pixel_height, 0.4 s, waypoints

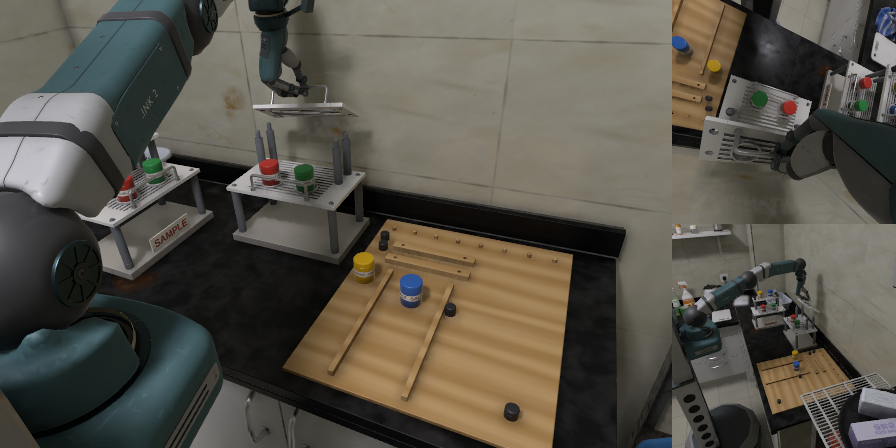R -90 283 978, 51 74 45, -63 67 -39, 0, tips 15 40 124, 24 49 125, 7 48 126. Base. Camera 601, -3 53 84, 100 6 0

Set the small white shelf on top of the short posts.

R295090318499501501500t501505498i499496499m499498499 B500500500
